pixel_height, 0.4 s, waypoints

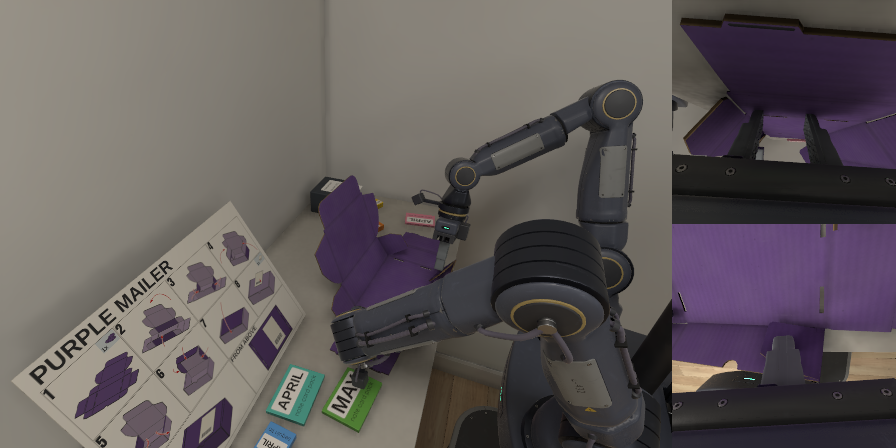R 253 577 711, -14 95 -27, 44 31 84, 0. L 117 610 554, 38 62 68, -87 0 49, 42. Base. Camera 628, 0 54 84, 100 0 0

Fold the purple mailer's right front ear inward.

R434254057499500503500 L390326008498500501500
